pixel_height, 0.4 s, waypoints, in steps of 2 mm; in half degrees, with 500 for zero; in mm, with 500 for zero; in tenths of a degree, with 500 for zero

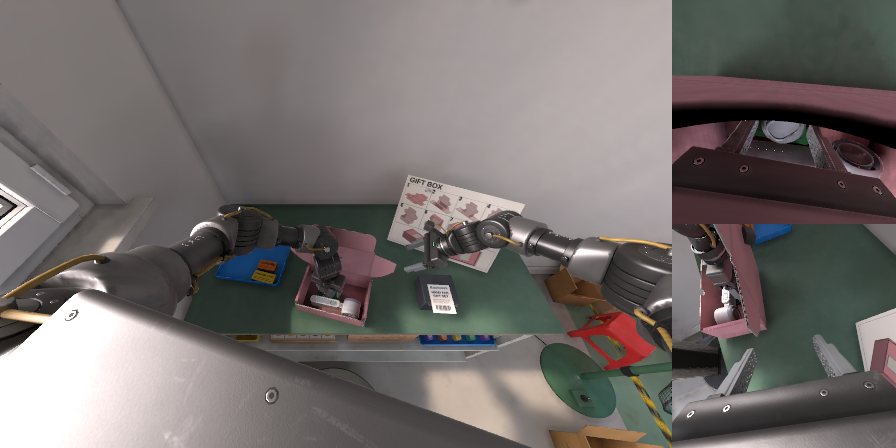R 248 662 387, -60 79 15, 25 0 97, 78. L -25 819 338, 1 100 0, 92 0 -38, 67. Base. Camera 1625, 0 78 63, 100 0 0

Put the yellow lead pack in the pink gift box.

R408257482 L328286427500507500500
